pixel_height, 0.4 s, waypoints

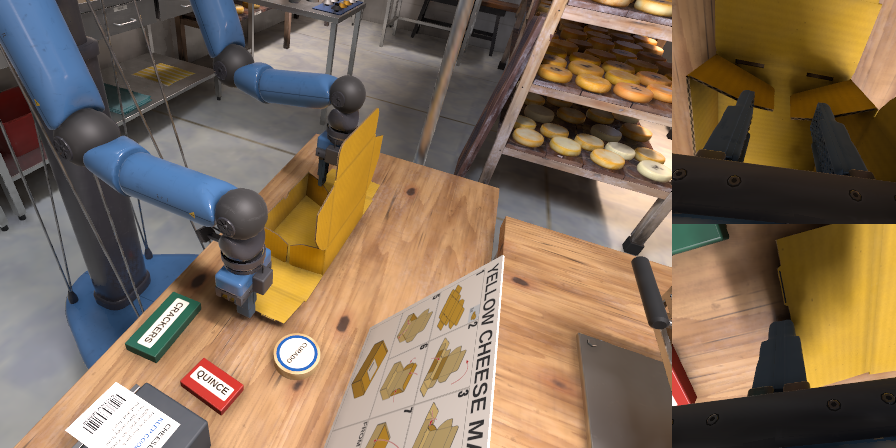R -85 616 486, 2 100 3, 40 -3 91, 0. L 69 562 835, 0 100 0, 92 0 -40, 53. Base. Camera 643, 8 63 77, 99 -13 0

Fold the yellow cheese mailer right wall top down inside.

R252289057523500490501 L333186070500500501499 B500500500
